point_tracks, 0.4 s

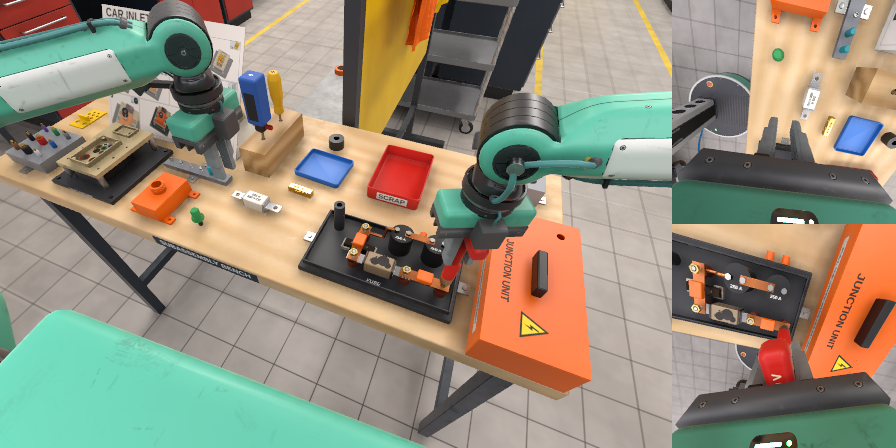R 185 47 492, 1 64 77, 100 -2 1, 21. L -196 -100 571, 0 64 77, 38 -71 59, 18. Base. Camera 545, 0 -64 -77
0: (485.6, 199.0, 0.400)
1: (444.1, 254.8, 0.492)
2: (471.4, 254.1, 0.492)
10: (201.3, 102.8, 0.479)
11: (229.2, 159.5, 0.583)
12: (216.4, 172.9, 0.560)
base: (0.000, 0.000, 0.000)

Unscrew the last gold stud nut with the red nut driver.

0: (484.1, 198.1, 0.401)
1: (451.4, 249.0, 0.498)
2: (461.7, 257.9, 0.488)
10: (201.5, 102.6, 0.479)
11: (229.4, 159.3, 0.583)
12: (216.5, 172.6, 0.560)
